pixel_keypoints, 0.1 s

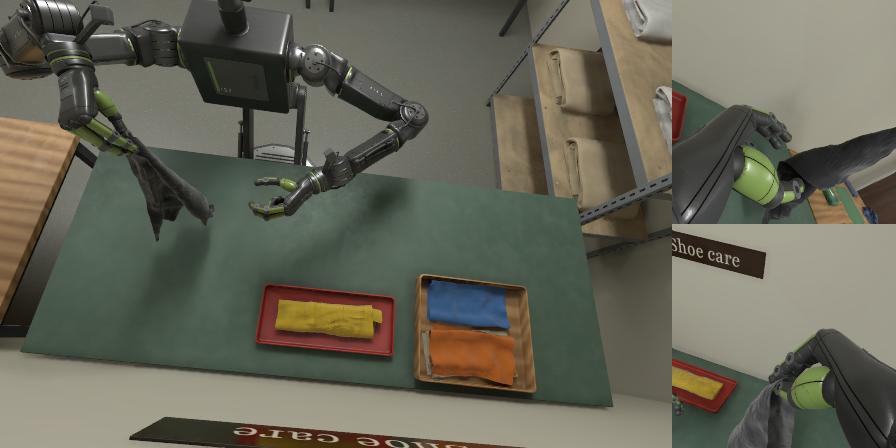R -386 -146 598, 39 60 70, -7 77 -63, 0, tips 15 43 125, 25 50 125, 7 49 126, -10 43 56, -22 42 51. L -195 -73 793, -99 -13 -4, 10 -93 35, 47, tips 15 -16 124, 24 -78 125, 6 -77 125, -10 -40 66, -21 -39 60. Base. Camera 1005, 8 -33 -94

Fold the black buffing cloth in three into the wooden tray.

R232294498297376498292386498t505540476i493480490m497479486r500500500l501499501 L469464502423439499418471502t500500500i500500500m500500500r500500499l500500500 B500500500
